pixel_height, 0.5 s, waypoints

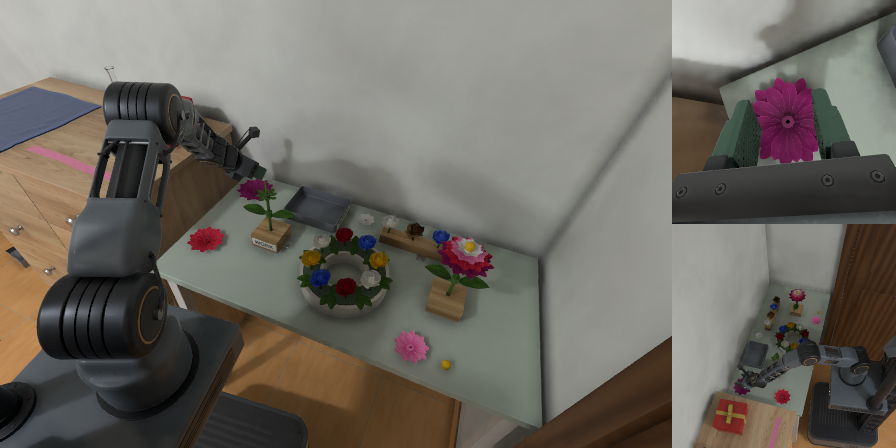R -222 631 891, 41 71 58, 81 0 -58, 48. Camera 720, 3 69 72, 100 -5 0

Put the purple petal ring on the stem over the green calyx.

R254173067500500500500
